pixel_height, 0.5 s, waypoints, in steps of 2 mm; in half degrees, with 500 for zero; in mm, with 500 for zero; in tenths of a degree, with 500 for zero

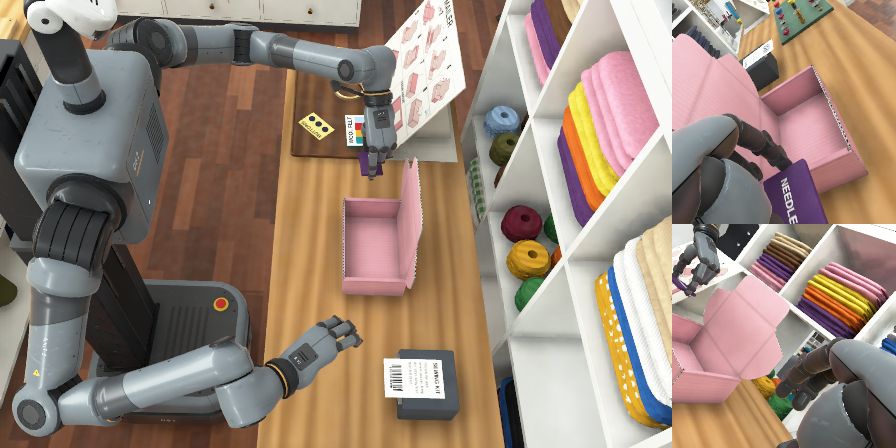R 39 1006 400, 38 86 33, 66 -51 56, 59, tips 17 9 124, 27 85 125, 6 85 124, -16 85 121. L 135 1037 864, 0 100 0, -23 0 97, 43, tips 17 -7 124, 27 -87 126, 6 -45 63, -14 -43 56. Base. Camera 1991, 4 83 55, 100 -5 0

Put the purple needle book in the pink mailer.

R328344492500500500501t500500500i500500500m500500500r500499500 L375210464500505499485t502482499i499517499m500500500r500500500
